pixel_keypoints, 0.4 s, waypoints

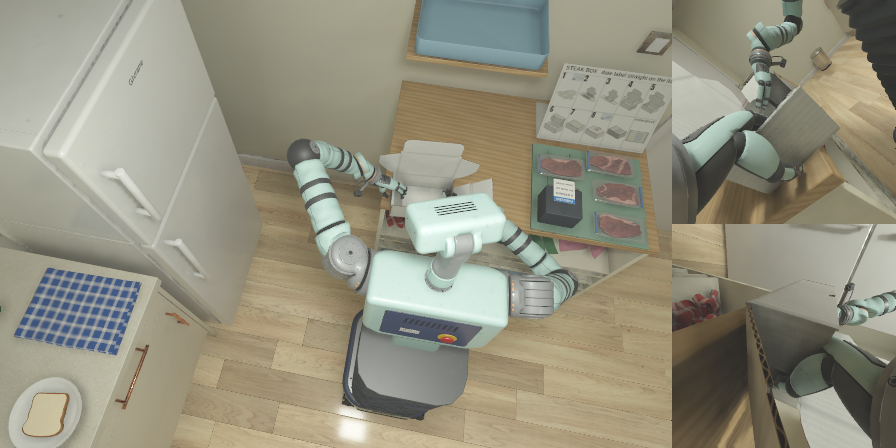R 406 -106 1525, 10 -49 87, -99 -10 6, 0, tips 13 35 104, 17 44 105, 2 44 104. L 200 -101 1543, 22 45 87, -97 -1 25, 42, tips 13 -21 104, 18 -76 105, 4 -76 105. Base. Camera 2250, -1 -44 -90

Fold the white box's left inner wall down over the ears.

R618477503616454502610454502t502524489i500482491m502492495 L555430500548457499562457504t500497500i500501500m500501500 B500500500
